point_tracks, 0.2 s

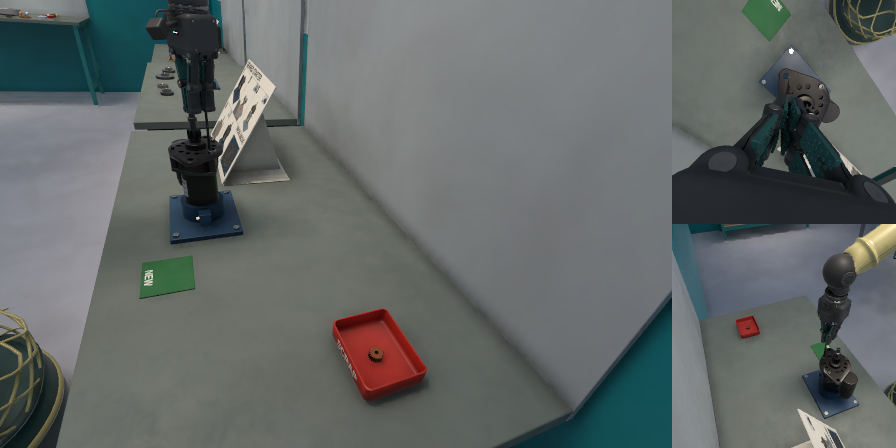R -259 -229 667, -10 84 54, -76 -41 51, 4. Base. Camera 464, 9 -84 -53
0: (190.3, 30.0, 0.603)
1: (201.6, 103.4, 0.661)
2: (194.5, 100.3, 0.673)
base: (0.000, 0.000, 0.000)

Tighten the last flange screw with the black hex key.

0: (190.2, 26.6, 0.600)
1: (201.2, 100.3, 0.660)
2: (194.8, 97.8, 0.669)
